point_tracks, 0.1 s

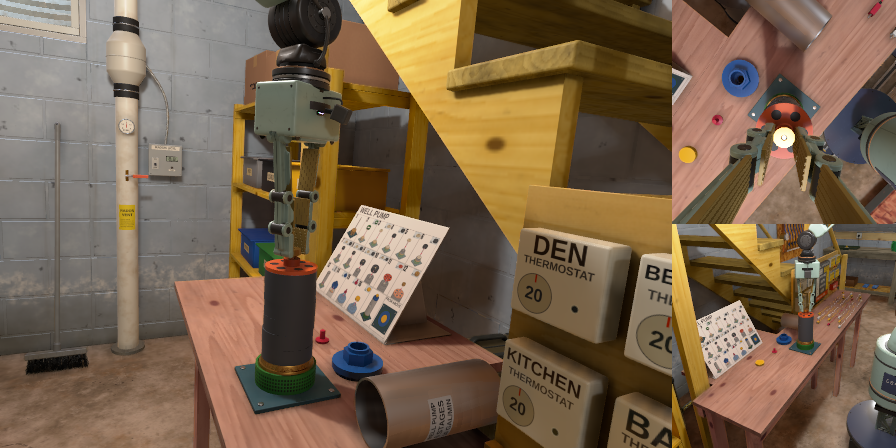R -71 26 693, -7 99 15, -56 9 -83, 27. Camera 386, 7 -99 -15
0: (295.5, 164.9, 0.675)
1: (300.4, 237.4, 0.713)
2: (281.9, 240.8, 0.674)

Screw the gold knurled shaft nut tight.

0: (296.4, 165.0, 0.674)
1: (302.1, 238.6, 0.703)
2: (282.1, 239.8, 0.682)
